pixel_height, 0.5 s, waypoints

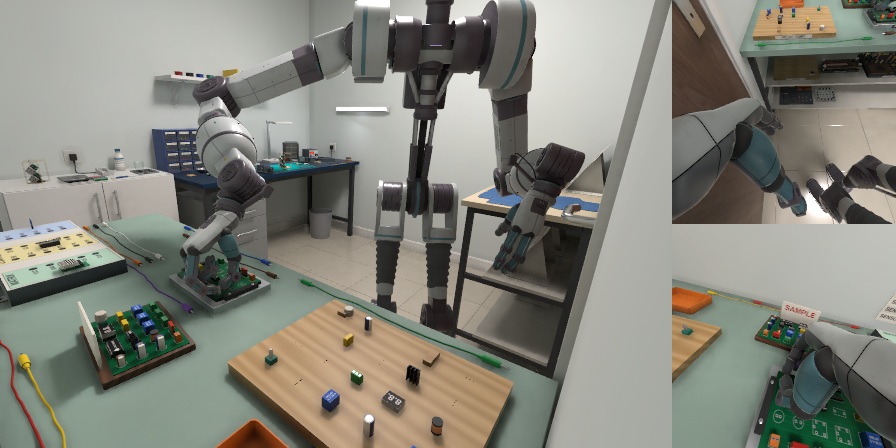R -233 348 611, 22 94 -26, -71 -3 -70, 0, tips 24 45 133, 27 71 136, 9 56 78. L 448 326 838, -22 88 42, 33 -34 88, 119, tips 21 14 152, 30 -130 154, 6 -130 154. Base. Camera 376, 1 31 95, 100 -2 0

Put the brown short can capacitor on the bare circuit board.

R217292026500500500501t500499500i500501500m500500500 L500247050t500500500i500500500m500500500 B500500500
